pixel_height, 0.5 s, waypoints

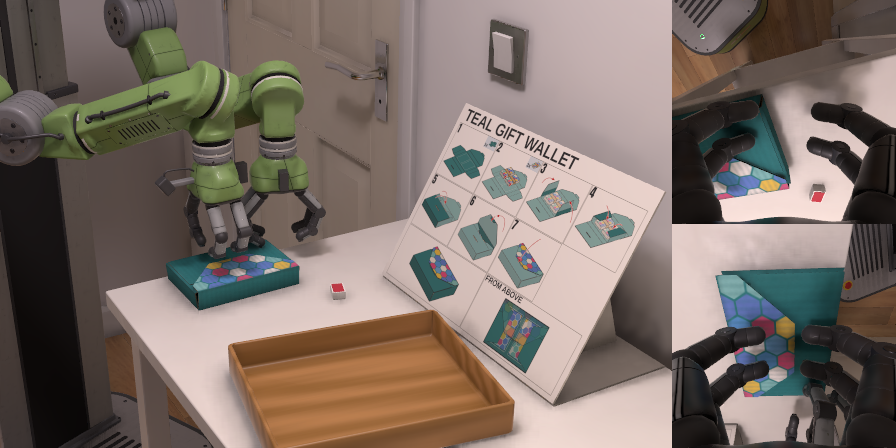R -187 686 1452, 0 100 0, -50 0 87, 30, tips 18 -23 131, 18 23 131, -18 23 131, -18 -22 131. L -98 713 1549, -1 100 -1, 97 1 24, 43, tips 18 30 131, 18 -29 131, -18 -36 135, -18 30 131. Base. Camera 747, 0 41 91, 100 1 0

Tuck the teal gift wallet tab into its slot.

R170244102500500500552t500472515i500527516m500528516r500472516 L285198094501500499543t500520515i500477515m500484512r500521516 B500500500
